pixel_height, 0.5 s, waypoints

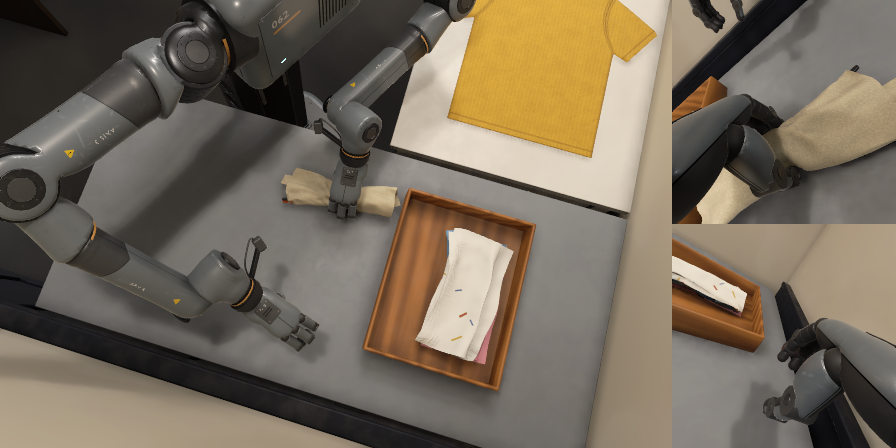R -80 1038 18, 22 97 -10, 74 -23 -63, 50, tips 17 13 124, 27 80 124, 6 80 124, -16 80 121. L 10 1150 306, 0 100 0, 21 0 98, 36, tips 17 -24 122, 26 -77 124, 6 -76 123, -15 -76 121. Base. Camera 1165, 0 98 20, 100 0 0

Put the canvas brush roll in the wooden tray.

R297317128t500500499i499500500m500500500r500500500 L340195014500500500479t501488498i499512499m500509500r500508500 B500500500
